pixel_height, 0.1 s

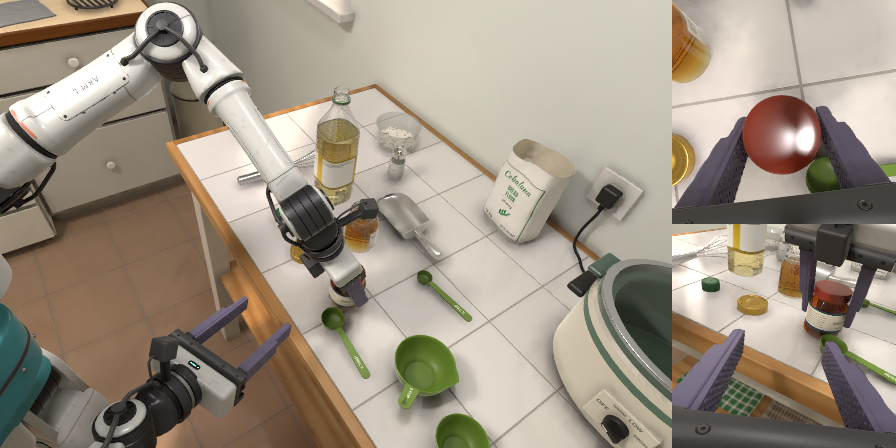R -72 645 393, 51 30 81, 85 -1 -53, 77. L 76 680 494, 32 92 21, 53 0 -84, 63. Camera 721, 5 72 69, 100 -7 0

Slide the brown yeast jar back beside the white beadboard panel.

R261318076 L352279060500511499490
